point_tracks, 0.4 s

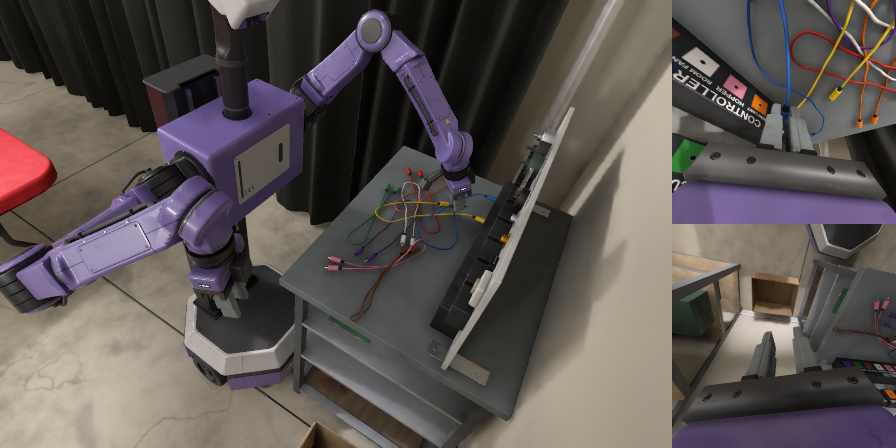R -171 132 691, 7 71 70, 20 -69 69, 27. L 342 -57 1145, 27 62 74, -15 -73 67, 12. Base. Camera 1674, 8 -69 -72
0: (214.6, 253.7, 0.608)
1: (228.8, 312.3, 0.675)
2: (239.0, 289.4, 0.707)
10: (454.6, 172.5, 1.057)
11: (454.9, 198.9, 1.156)
12: (458.9, 206.9, 1.134)
base: (0.000, 0.000, 0.000)

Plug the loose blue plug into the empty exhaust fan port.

0: (215.0, 253.5, 0.607)
1: (229.1, 312.1, 0.675)
2: (239.2, 289.3, 0.707)
10: (479.6, 133.9, 1.112)
11: (481.0, 167.8, 1.194)
12: (480.6, 172.0, 1.180)
